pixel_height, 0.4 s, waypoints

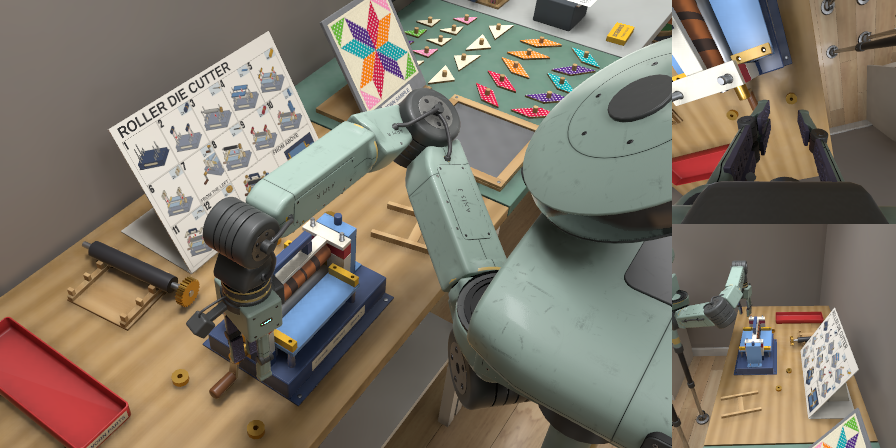R -110 865 645, -1 100 0, 60 1 -80, 36. Base. Camera 1022, 0 68 73, 100 -1 0

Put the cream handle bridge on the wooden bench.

R266279226500480499500 B500500500
